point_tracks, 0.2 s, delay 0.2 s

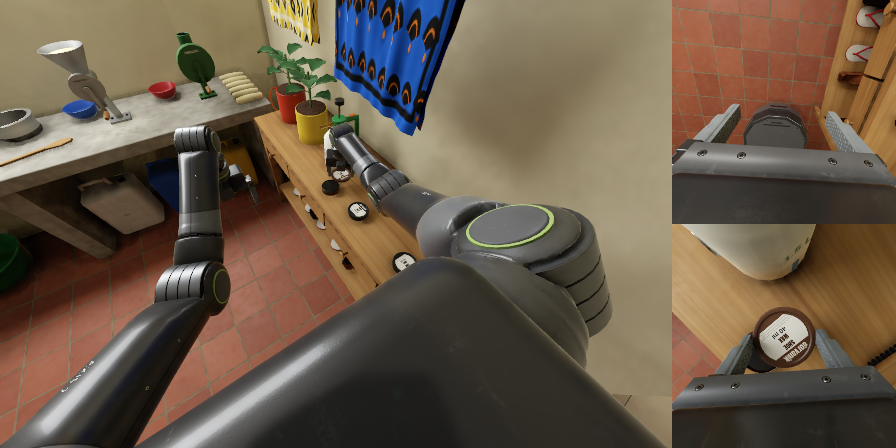R 20 -205 904, 1 36 93, 100 4 -2, 80. L -283 -44 630, 0 58 81, 84 -44 31, 110. Camera 688, 0 -58 -82
0: (340.5, 153.0, 0.792)
1: (327.7, 171.9, 0.906)
2: (352.5, 172.8, 0.903)
10: (216.1, 175.2, 0.533)
11: (256.5, 198.1, 0.651)
12: (211.0, 217.2, 0.610)

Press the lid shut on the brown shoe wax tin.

0: (338.4, 154.6, 0.791)
1: (327.0, 173.3, 0.905)
2: (349.5, 174.1, 0.902)
10: (216.1, 175.3, 0.532)
11: (256.6, 198.1, 0.650)
12: (211.0, 217.2, 0.610)
